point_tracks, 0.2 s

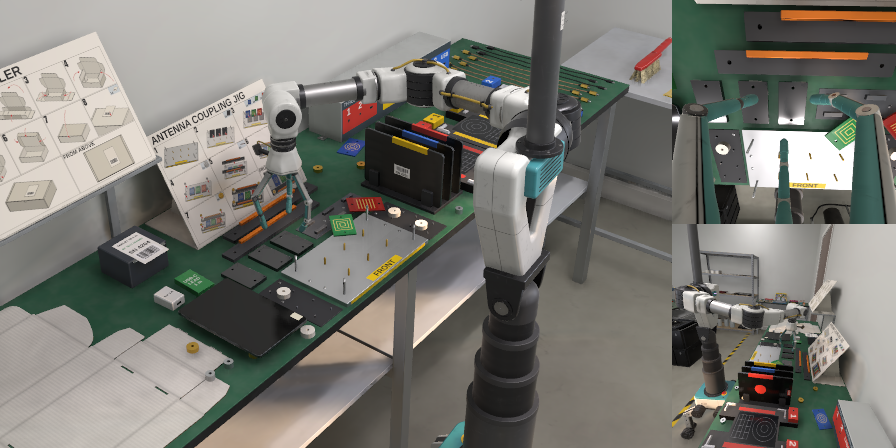R -124 -8 2376, -1 84 54, 92 -20 33, 89, tips 0 -51 199, 44 26 199, -44 26 199. Base. Camera 1368, 0 -84 -55
0: (283.0, 176.7, 2.312)
1: (262.8, 224.2, 2.358)
2: (304.9, 215.1, 2.394)
3: (0.000, -0.051, 0.199)
4: (0.044, 0.026, 0.199)
5: (-0.044, 0.026, 0.199)
base: (0.000, 0.000, 0.000)

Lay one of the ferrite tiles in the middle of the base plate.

0: (273.4, 183.5, 2.291)
1: (257.6, 235.1, 2.324)
2: (291.8, 217.9, 2.388)
